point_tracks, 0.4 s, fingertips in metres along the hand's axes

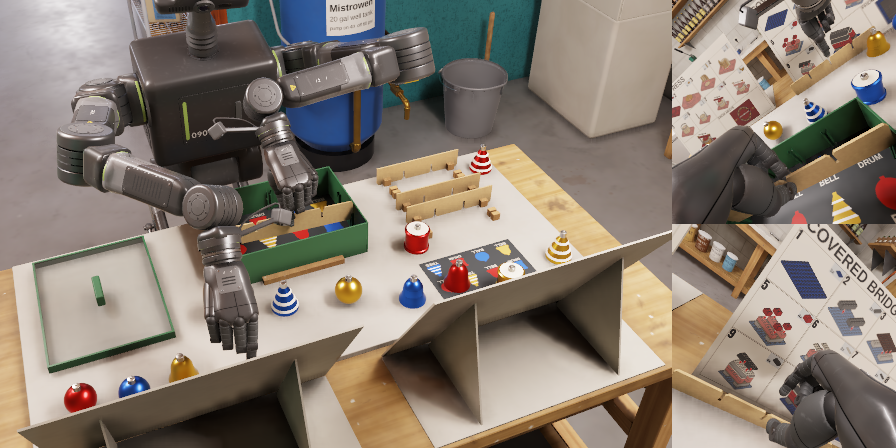R -135 190 1191, 5 86 50, 26 47 -84, 17, tips 15 24 124, 15 69 125, 6 44 74, -10 40 66, -21 39 60. L -86 -11 1439, 6 85 53, -47 -44 76, 0, tips 15 -39 124, 16 -52 126, 7 -45 63, -10 -43 56, -22 -42 51. Base. Camera 1852, -1 -78 -63
0: (237.9, 282.2, 1.130)
1: (244.7, 339.5, 1.206)
2: (248.7, 354.3, 1.175)
3 thumb: (0.015, 0.024, 0.124)
4 index: (0.015, 0.069, 0.125)
5 middle: (0.006, 0.044, 0.074)
6 ring: (-0.010, 0.040, 0.066)
7 little: (-0.021, 0.039, 0.060)
10: (282.3, 159.5, 1.376)
11: (286.5, 214.8, 1.447)
12: (291.1, 219.5, 1.432)
13 thumb: (0.015, -0.039, 0.124)
14 index: (0.016, -0.052, 0.126)
15 middle: (0.007, -0.045, 0.063)
16 ring: (-0.010, -0.043, 0.056)
17 little: (-0.022, -0.042, 0.051)
base: (0.000, 0.000, 0.000)

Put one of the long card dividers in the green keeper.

0: (237.9, 282.2, 1.130)
1: (244.6, 339.5, 1.206)
2: (248.6, 354.2, 1.175)
3 thumb: (0.015, 0.025, 0.125)
4 index: (0.016, 0.070, 0.125)
10: (280.2, 172.6, 1.390)
11: (286.7, 225.9, 1.463)
12: (291.2, 230.6, 1.448)
13 thumb: (0.017, -0.048, 0.121)
14 index: (0.018, -0.042, 0.122)
15 middle: (0.007, -0.044, 0.063)
16 ring: (-0.011, -0.044, 0.055)
